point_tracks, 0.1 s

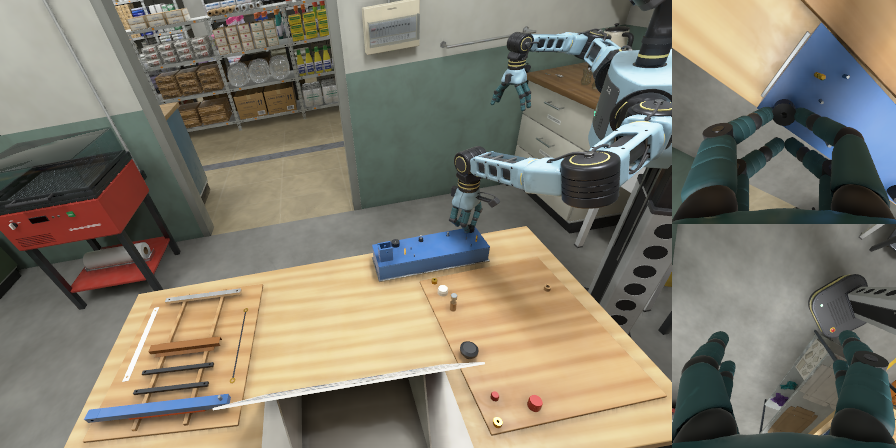R 704 -487 1371, 15 79 59, 57 42 -70, 112, tips 19 -66 131, 19 66 131, -19 66 131, -19 -66 131. L 400 1 1057, 15 78 60, -71 51 -49, 19, tips 18 17 130, 19 -18 131, -19 -7 128, -19 8 128. Base. Camera 770, -14 -79 -60
0: (514.4, 70.8, 1.300)
1: (494.6, 99.6, 1.417)
2: (525.2, 105.2, 1.325)
3: (0.019, -0.066, 0.131)
4: (0.019, 0.066, 0.131)
5: (-0.019, 0.066, 0.131)
6: (-0.019, -0.066, 0.131)
10: (466.9, 190.8, 0.984)
11: (460.3, 226.5, 1.047)
12: (466.8, 220.1, 1.066)
13: (0.018, 0.017, 0.130)
14: (0.019, -0.018, 0.131)
15: (-0.019, -0.007, 0.128)
16: (-0.019, 0.008, 0.128)
base: (0.000, 0.000, 0.000)

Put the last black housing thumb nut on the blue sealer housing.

0: (514.5, 70.8, 1.300)
1: (494.7, 99.5, 1.417)
2: (525.2, 105.2, 1.325)
10: (470.3, 189.5, 0.988)
11: (463.1, 222.6, 1.060)
12: (470.6, 221.3, 1.060)
13: (0.018, 0.007, 0.127)
14: (0.019, 0.000, 0.124)
15: (-0.019, -0.001, 0.125)
16: (-0.019, 0.001, 0.125)
